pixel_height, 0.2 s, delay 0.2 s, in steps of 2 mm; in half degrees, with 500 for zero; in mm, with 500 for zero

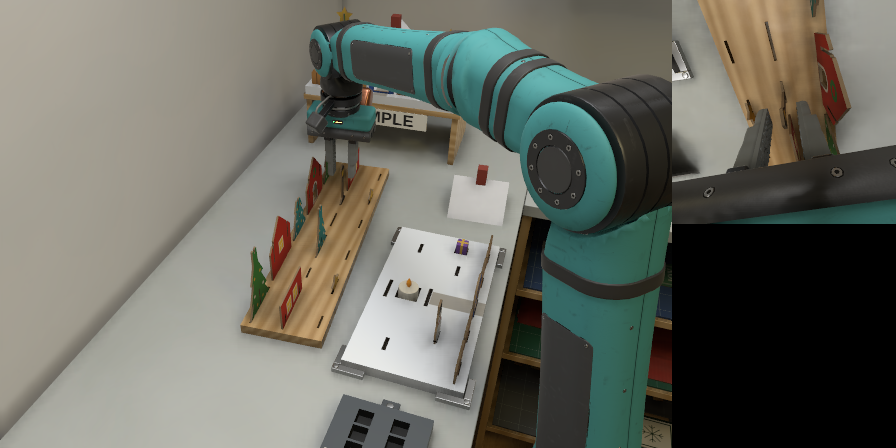R 2 591 953, 0 100 0, -96 0 27, 26. Camera 1497, -1 60 80, 100 1 0

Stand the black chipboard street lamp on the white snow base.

R341168453500500500474
